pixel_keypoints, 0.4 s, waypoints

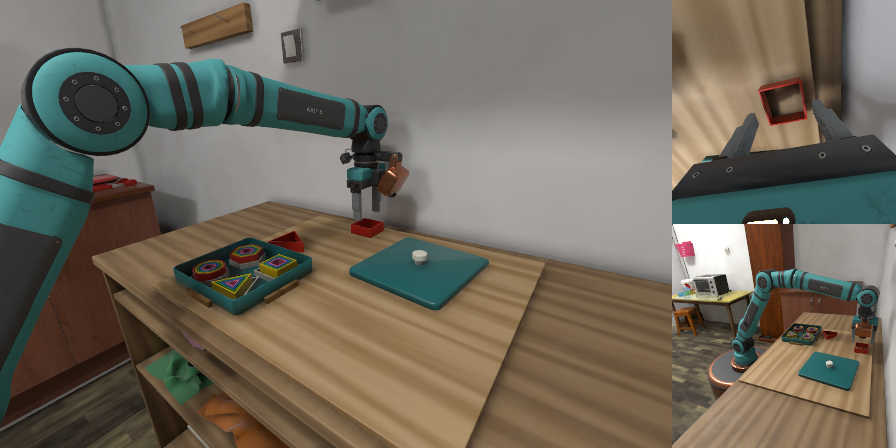R 83 -34 870, 4 94 34, 63 -29 72, 76. Base. Camera 340, -5 -94 -34

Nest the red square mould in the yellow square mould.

R529431515520504515540489513 B500500500
